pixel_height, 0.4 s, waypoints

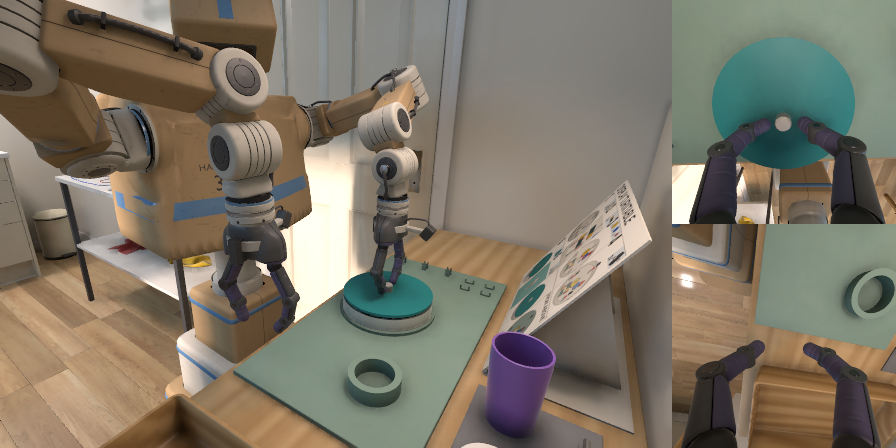R -105 288 436, 1 100 3, 90 0 -43, 45, tips 0 -31 146, 0 30 146. L 107 342 644, 0 100 0, -57 0 -82, 31, tips 0 24 146, 0 -23 147. Base. Camera 410, 0 32 95, 100 -1 0

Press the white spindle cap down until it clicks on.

R260317122i500500500 L387282068500500500490t500495500i500505500 B500500500
